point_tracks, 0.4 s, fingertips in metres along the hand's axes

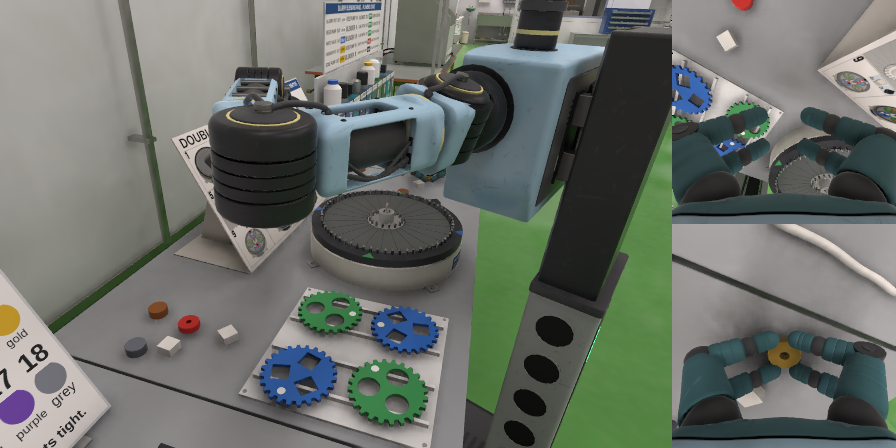R 287 -133 1370, -3 88 48, 100 -1 8, 6, tips 19 -12 109, 19 11 109, -19 13 109, -19 -11 109. L -120 -6 750, -3 88 47, -24 -46 85, 28, tips 19 22 109, 19 -22 109, -19 -22 109, -19 22 109. Base. Camera 503, 3 -88 -47
0: (430.5, 144.7, 1.313)
1: (421.3, 181.1, 1.369)
2: (429.5, 181.1, 1.371)
3 thumb: (0.019, -0.012, 0.109)
4 index: (0.019, 0.011, 0.109)
5 middle: (-0.019, 0.013, 0.109)
6 ring: (-0.019, -0.011, 0.109)
10: (262.4, 153.5, 0.693)
11: (264.3, 213.4, 0.770)
12: (267.3, 226.0, 0.729)
13 thumb: (0.019, 0.022, 0.109)
14 index: (0.019, -0.022, 0.109)
15 middle: (-0.019, -0.022, 0.109)
16 ring: (-0.019, 0.022, 0.109)
base: (0.000, 0.000, 0.000)

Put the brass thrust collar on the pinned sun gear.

0: (430.5, 145.1, 1.314)
1: (422.4, 181.5, 1.370)
2: (428.6, 181.5, 1.372)
3 thumb: (0.019, -0.005, 0.105)
4 index: (0.019, 0.003, 0.103)
5 middle: (-0.019, 0.004, 0.103)
6 ring: (-0.019, -0.003, 0.102)
10: (262.5, 153.2, 0.693)
11: (264.3, 213.2, 0.770)
12: (267.3, 225.7, 0.730)
